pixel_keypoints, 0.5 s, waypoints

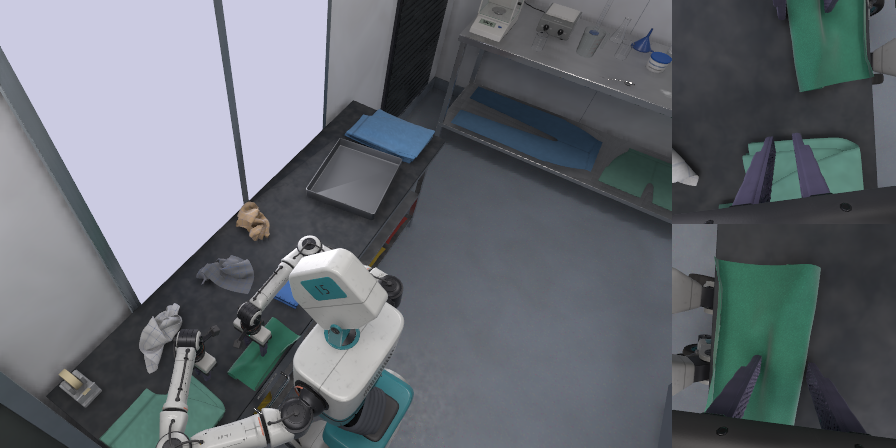R -291 447 1706, -5 62 78, -84 -45 30, 62. L -441 499 1566, -6 62 78, 84 45 -30, 24. Base. Camera 1639, 6 -62 -78

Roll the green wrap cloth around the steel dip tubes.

R417660500427690501412674499 L361700500 B500500500
